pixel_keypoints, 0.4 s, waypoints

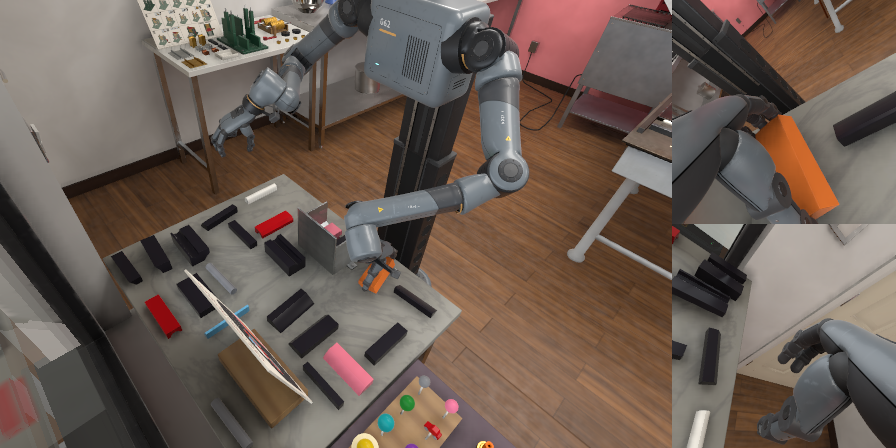R -301 -226 1152, -13 63 77, -94 18 -30, 64, tips 17 7 124, 27 87 125, 6 87 124, -13 40 66. L 111 131 1045, -10 70 70, -53 56 -64, 96, tips 17 16 119, 30 -116 116, 6 -116 120, -18 -112 119. Base. Camera 854, 6 -72 -69

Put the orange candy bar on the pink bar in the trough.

R397337500413384499387389501t500500500i500500500m500500500r500500500 L547535518528598517548557516t501480504i499510504m500510502r500500500 B500500500
